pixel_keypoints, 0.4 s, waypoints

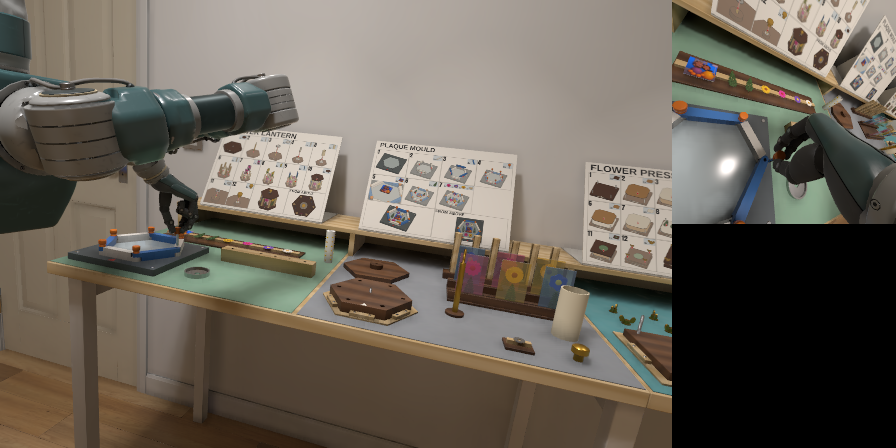R -388 8 961, -10 97 21, 71 -8 70, 6, tips 16 35 125, 24 58 126, 5 55 124, -10 43 56, -22 42 51. Base. Camera 334, 10 -97 -20

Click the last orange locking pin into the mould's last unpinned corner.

R343431499338504502345503497t502529487i496483493m500490495r500500500l500500500 B500500500
